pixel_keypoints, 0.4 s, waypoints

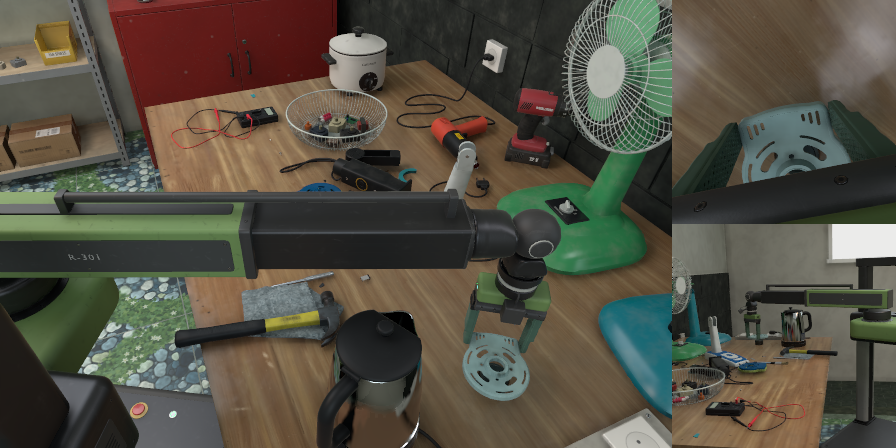R 288 209 879, -1 76 65, 98 13 -15, 86. Camera 793, 0 -76 -65

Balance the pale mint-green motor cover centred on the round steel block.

R673607500629666500686679501
